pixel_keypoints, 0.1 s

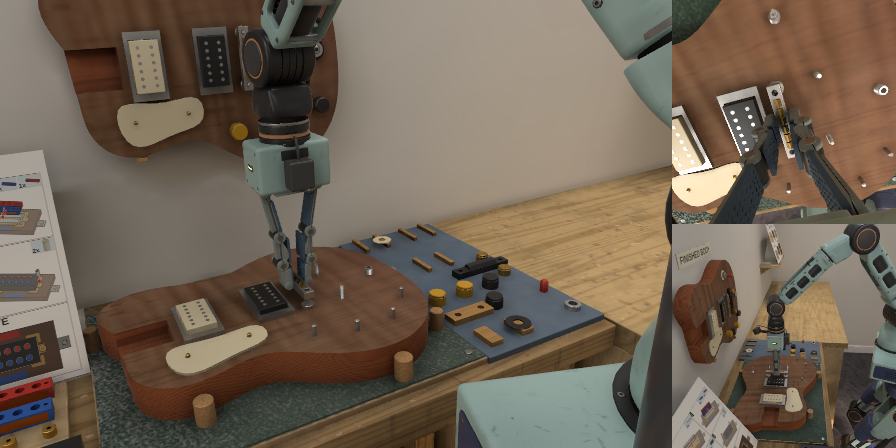R -56 64 734, 4 93 36, 89 -20 40, 13. Base. Camera 412, -5 -93 -36

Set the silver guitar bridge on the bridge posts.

R452450503449577504469570502 B500500500
